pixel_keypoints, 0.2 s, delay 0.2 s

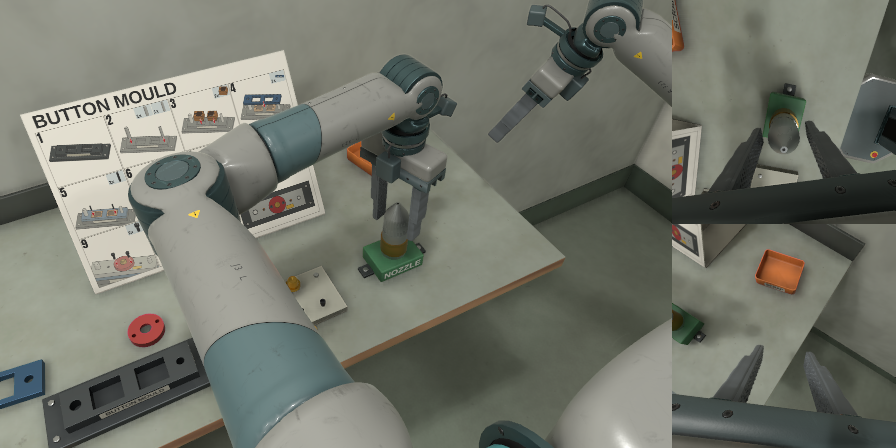R 310 -181 974, -32 44 84, 62 -57 54, 60. L 102 -5 908, 2 69 72, 74 48 -48, 63. Base. Camera 761, -1 -69 -72

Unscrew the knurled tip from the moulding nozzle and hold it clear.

R711285500 L565413500569504511549485489 B500500500
